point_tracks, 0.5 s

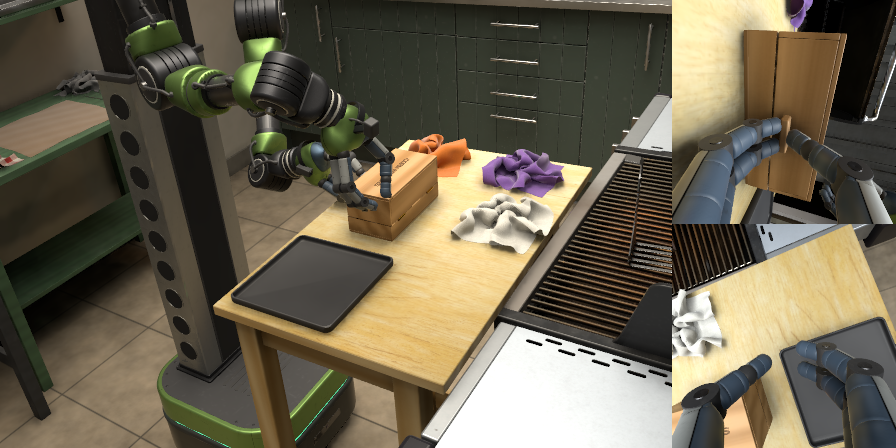R 63 -45 1128, 41 87 28, -71 50 -49, 24, tips 0 -21 145, 12 20 146, -12 20 147. L 55 -77 1368, 84 39 -39, 8 -79 -61, 3, tips 0 10 144, 12 -10 146, -12 -10 146. Base. Camera 687, -11 -85 -51
0: (343.4, 126.5, 1.094)
1: (383.8, 188.3, 1.138)
2: (364.9, 201.5, 1.117)
3: (0.000, -0.021, 0.145)
4: (0.012, 0.020, 0.146)
5: (-0.012, 0.020, 0.147)
10: (312.0, 161.4, 1.415)
11: (363.9, 178.3, 1.361)
12: (362.7, 188.2, 1.375)
13: (0.000, 0.010, 0.144)
14: (0.012, -0.010, 0.146)
15: (-0.012, -0.010, 0.146)
base: (0.000, 0.000, 0.000)

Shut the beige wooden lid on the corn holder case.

0: (343.3, 126.4, 1.095)
1: (383.7, 188.1, 1.139)
2: (364.7, 201.3, 1.117)
3: (0.000, -0.020, 0.145)
10: (300.4, 158.9, 1.430)
11: (351.2, 176.2, 1.377)
12: (350.3, 184.7, 1.390)
13: (0.000, 0.001, 0.140)
14: (0.012, -0.002, 0.143)
15: (-0.012, -0.002, 0.143)
